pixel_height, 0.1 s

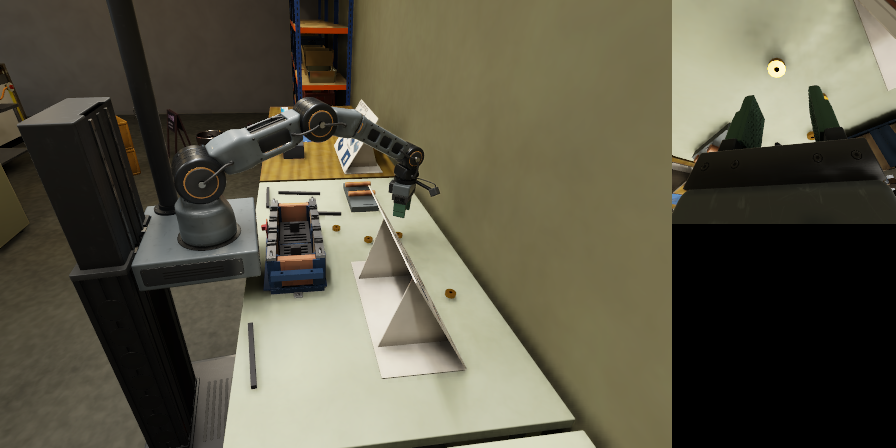R 227 563 1050, -1 100 -1, -42 -1 -91, 52. Base. Camera 682, 1 51 86, 100 -2 0

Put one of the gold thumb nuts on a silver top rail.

R399219075501497499500 B500500500
